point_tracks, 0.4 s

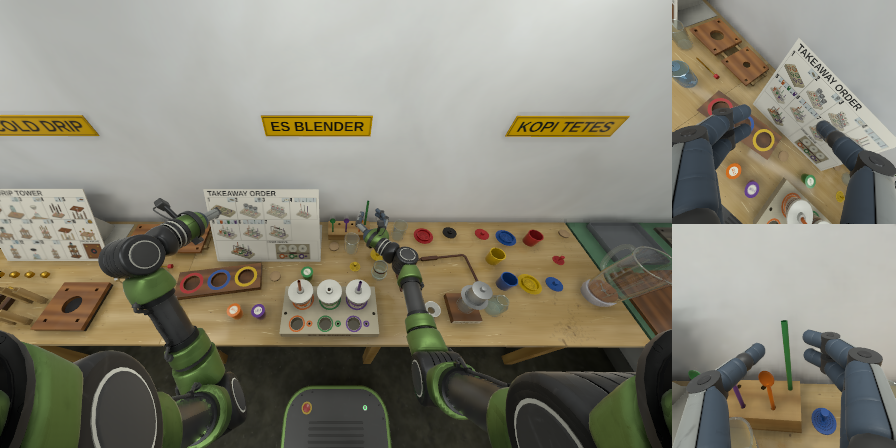R 131 -37 951, -10 -74 67, 99 -8 6, 42, tips 0 -30 146, 12 29 147, -12 29 147. L -365 4 671, -25 -5 97, 77 -62 17, 71, tips 0 45 145, 12 -44 146, -12 -44 146. Base. Head 0 52. Camera 896, 0 -62 -79
0: (375.6, 237.7, 0.870)
1: (361.1, 214.1, 0.949)
2: (377.0, 212.8, 0.953)
3: (0.000, -0.030, 0.146)
4: (0.012, 0.029, 0.147)
5: (-0.012, 0.029, 0.147)
10: (185.8, 227.5, 0.555)
11: (214.7, 214.3, 0.679)
12: (185.6, 235.2, 0.663)
13: (0.000, 0.045, 0.145)
14: (0.012, -0.044, 0.146)
15: (-0.012, -0.044, 0.146)
base: (0.000, 0.000, 0.000)
head: (-0.001, 0.901)

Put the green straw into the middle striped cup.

0: (375.3, 237.9, 0.876)
1: (361.1, 214.3, 0.954)
2: (376.9, 213.2, 0.958)
4: (0.012, 0.029, 0.146)
5: (-0.012, 0.030, 0.147)
10: (185.6, 227.7, 0.555)
11: (214.8, 214.3, 0.679)
12: (185.4, 235.4, 0.663)
